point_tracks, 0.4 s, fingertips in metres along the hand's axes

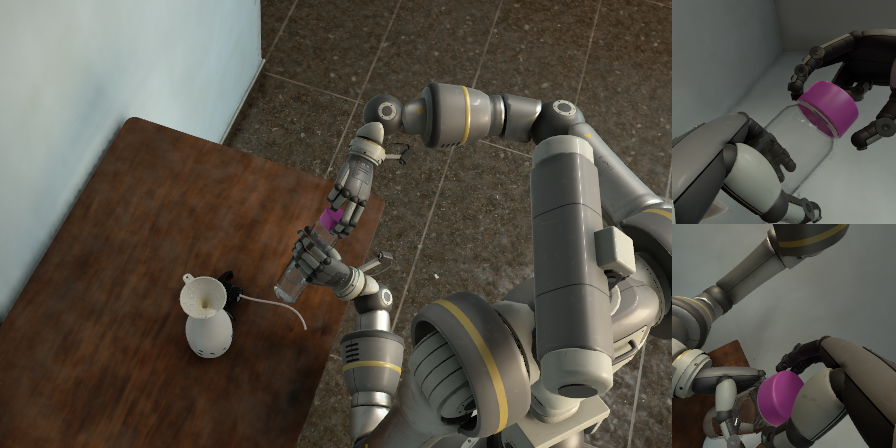R 3 -7 1410, -53 71 47, 1 56 -83, 53, tips 6 6 103, 22 71 105, 6 72 105, -9 35 48, -18 34 44. L -61 21 1434, -68 -73 6, 22 -12 97, 28, tips 17 -1 104, 16 -45 104, 4 -38 93, -9 -32 91, -19 -36 87. Camera 2242, 7 -50 -86
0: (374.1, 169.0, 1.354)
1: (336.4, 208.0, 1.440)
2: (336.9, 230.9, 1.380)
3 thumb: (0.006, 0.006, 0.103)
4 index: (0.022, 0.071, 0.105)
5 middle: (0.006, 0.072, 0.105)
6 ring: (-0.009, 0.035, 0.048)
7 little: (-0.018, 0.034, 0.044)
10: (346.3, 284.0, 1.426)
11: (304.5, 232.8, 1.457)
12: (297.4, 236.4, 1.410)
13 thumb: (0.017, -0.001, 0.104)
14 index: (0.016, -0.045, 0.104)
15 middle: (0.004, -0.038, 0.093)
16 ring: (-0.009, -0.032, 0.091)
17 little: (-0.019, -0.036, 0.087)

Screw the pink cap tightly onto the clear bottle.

0: (373.9, 169.0, 1.352)
1: (335.7, 204.4, 1.447)
2: (336.2, 234.0, 1.370)
3 thumb: (0.012, -0.001, 0.105)
4 index: (0.020, 0.079, 0.105)
5 middle: (0.005, 0.087, 0.105)
6 ring: (-0.008, 0.034, 0.054)
7 little: (-0.017, 0.033, 0.048)
10: (347.4, 284.2, 1.427)
11: (304.6, 233.5, 1.451)
12: (299.9, 235.9, 1.418)
13 thumb: (0.010, -0.003, 0.104)
14 index: (0.016, -0.033, 0.099)
15 middle: (0.005, -0.032, 0.086)
16 ring: (-0.007, -0.025, 0.082)
17 little: (-0.016, -0.033, 0.085)
